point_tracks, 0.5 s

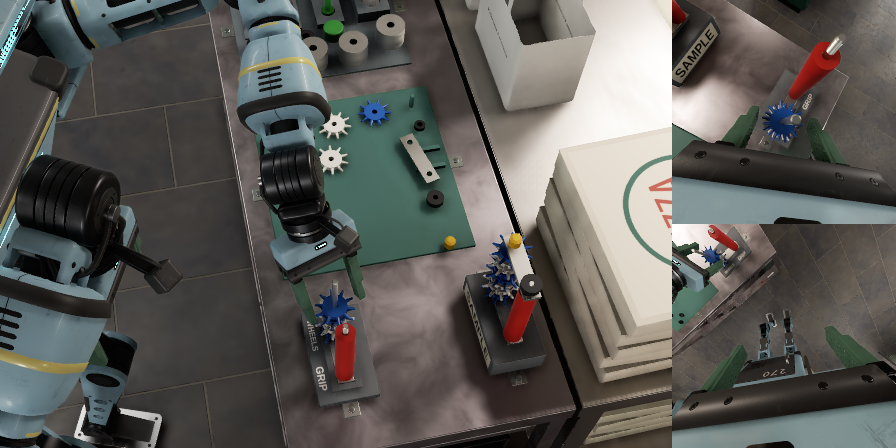R -235 86 1034, 0 51 86, -21 84 -50, 110. L -3 110 1374, 26 83 49, -87 42 -26, 68. Base. Camera 1334, 0 -52 -86
0: (89.5, 248.8, 0.931)
1: (132.8, 252.0, 1.067)
2: (93.2, 359.8, 1.001)
10: (309.9, 230.0, 1.316)
11: (305.9, 314.5, 1.363)
12: (359.9, 286.9, 1.386)
base: (0.000, 0.000, 0.000)

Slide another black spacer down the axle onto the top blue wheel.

0: (89.2, 248.5, 0.931)
1: (132.5, 251.7, 1.067)
2: (92.9, 359.5, 1.001)
10: (283.2, 176.7, 1.353)
11: (280.3, 260.7, 1.400)
12: (333.2, 234.7, 1.423)
